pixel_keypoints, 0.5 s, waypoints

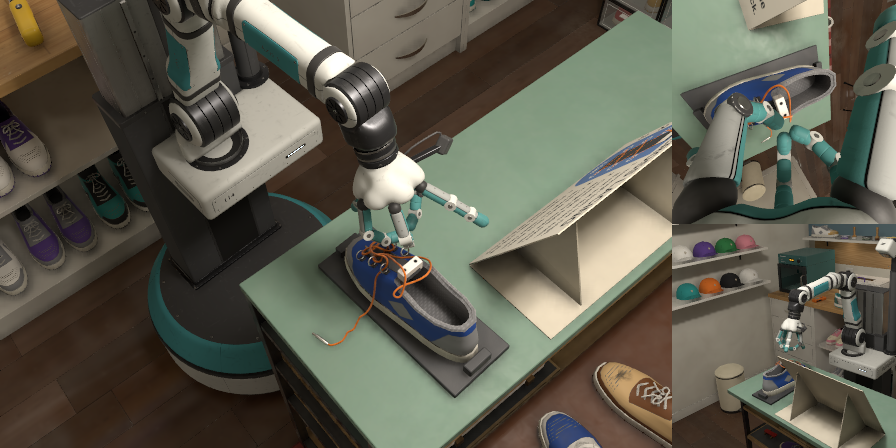R 109 17 1111, 32 75 58, -51 65 -56, 12, tips 0 -14 132, 113 -37 129, 9 11 133, -8 12 133, -113 -36 130. Base. Camera 1114, -8 -58 -81

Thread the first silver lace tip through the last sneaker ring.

R593426564594526546580537541t500500500i500500501m501500500r500500500l500500500 B500500500
